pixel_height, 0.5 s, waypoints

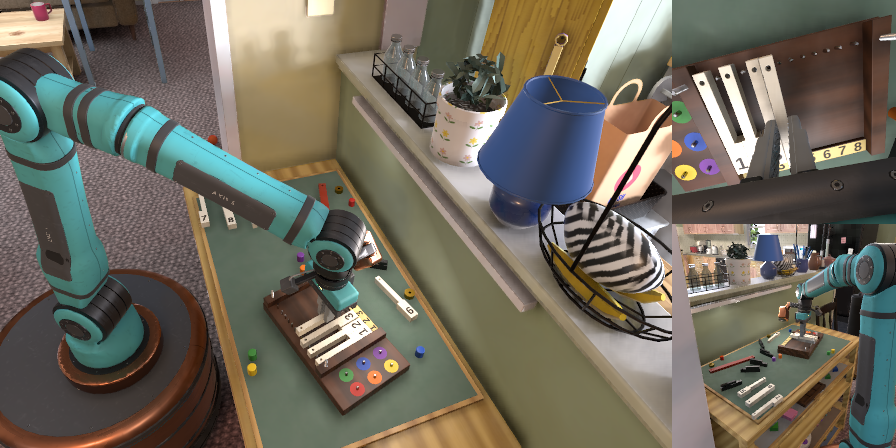R 21 782 570, -5 100 7, -59 -9 80, 11. Camera 863, 4 68 73, 100 -5 0

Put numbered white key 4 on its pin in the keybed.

R325311078500500500498
